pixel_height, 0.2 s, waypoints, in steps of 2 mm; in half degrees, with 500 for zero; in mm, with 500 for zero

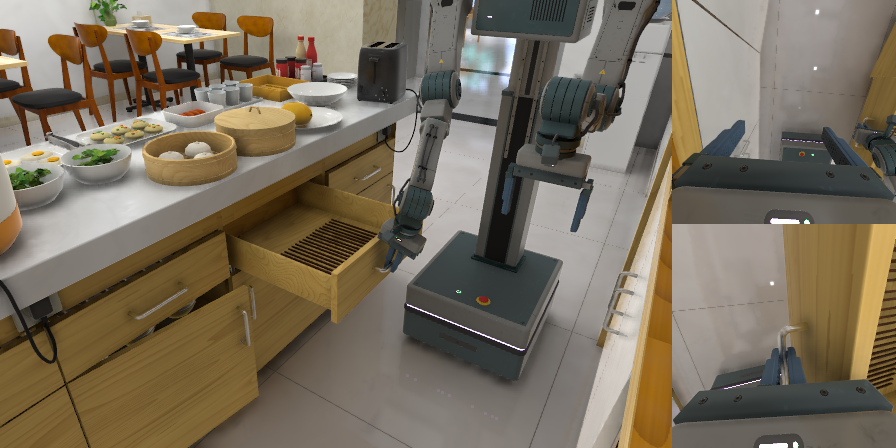R 150 701 1055, -21 96 16, -80 -26 54, 10. L 374 400 769, 0 100 0, -83 0 56, 110. Camera 1283, 0 48 88, 100 -1 0

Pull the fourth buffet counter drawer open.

R392266290498501500515 L539215441500500500500
